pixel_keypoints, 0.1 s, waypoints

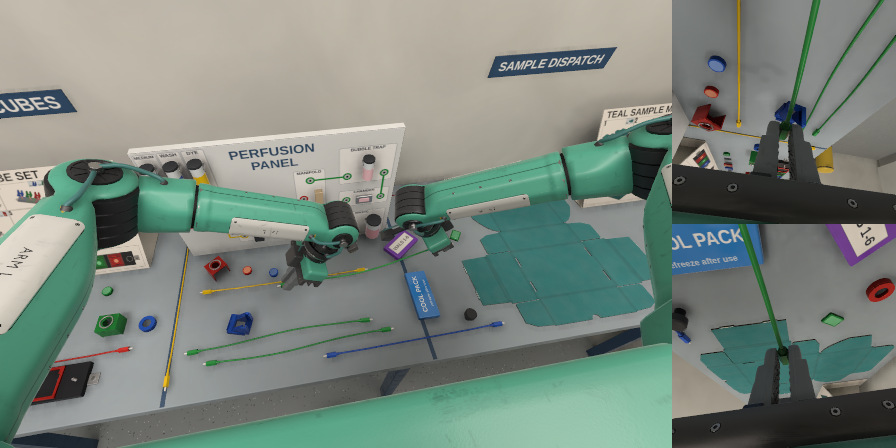R 269 50 778, 55 40 73, -24 -76 60, 10. L -110 132 711, -54 63 55, 24 75 -62, 10. Base. Camera 761, 0 -63 -78

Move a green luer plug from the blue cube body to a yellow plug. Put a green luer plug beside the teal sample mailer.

R590500501608532504604523497 L478539499452590504450578496 B510475500
